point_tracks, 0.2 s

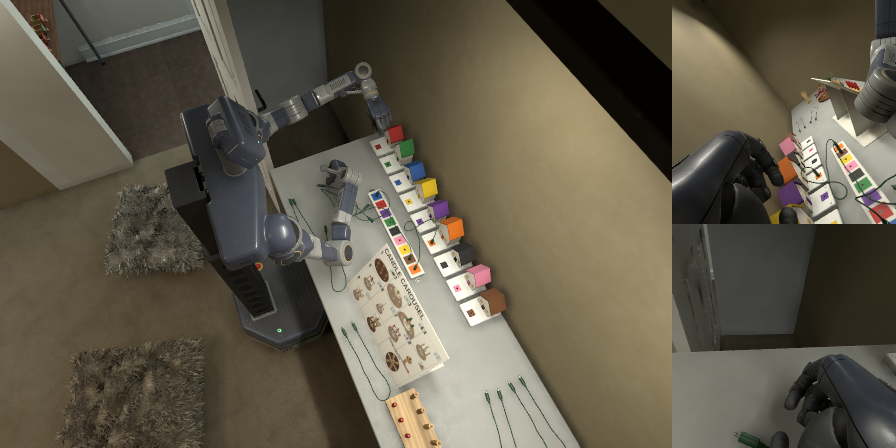R -36 -202 1810, -44 36 82, 10 -89 45, 12, tips 17 28 107, 17 66 108, 7 44 74, -10 40 66, -21 39 59. L 168 -350 1649, 21 80 56, -31 -49 81, 12, tips 18 -28 106, 18 -65 107, 7 -44 75, -10 -41 66, -21 -39 59. Base. Camera 1607, -3 -45 -89
0: (339.1, 162.1, 1.711)
1: (326.2, 178.8, 1.803)
2: (327.0, 172.5, 1.817)
3: (0.017, 0.028, 0.107)
4: (0.017, 0.066, 0.108)
5: (0.007, 0.044, 0.074)
6: (-0.010, 0.040, 0.066)
7: (-0.021, 0.039, 0.059)
10: (373.1, 103.5, 1.582)
11: (376.6, 131.8, 1.662)
12: (379.8, 134.4, 1.636)
13: (0.018, -0.028, 0.106)
14: (0.018, -0.065, 0.107)
15: (0.007, -0.044, 0.075)
16: (-0.010, -0.041, 0.066)
17: (-0.021, -0.039, 0.059)
base: (0.000, 0.000, 0.000)

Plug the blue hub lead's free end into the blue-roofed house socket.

0: (337.5, 163.0, 1.719)
1: (324.7, 179.7, 1.810)
2: (325.5, 173.4, 1.824)
5: (0.007, 0.044, 0.075)
7: (-0.022, 0.039, 0.059)
10: (373.1, 103.5, 1.582)
11: (376.5, 131.7, 1.662)
12: (379.8, 134.3, 1.636)
13: (0.018, -0.027, 0.106)
15: (0.007, -0.044, 0.074)
16: (-0.011, -0.040, 0.066)
17: (-0.022, -0.039, 0.060)
